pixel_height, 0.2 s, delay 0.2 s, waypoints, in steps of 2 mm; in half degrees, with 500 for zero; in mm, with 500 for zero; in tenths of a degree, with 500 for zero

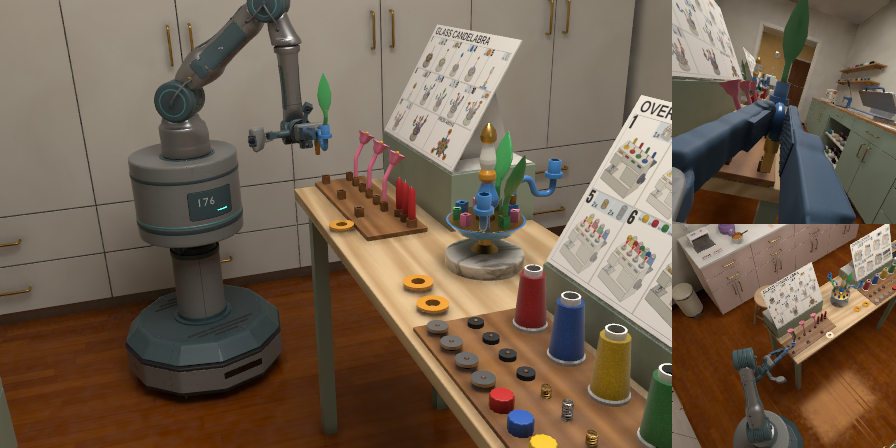R -77 439 1824, 28 -19 -94, -96 2 -29, 11. Base. Camera 1330, -2 36 93, 100 5 0

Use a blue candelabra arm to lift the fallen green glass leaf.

R316136443500501499495 B500500500
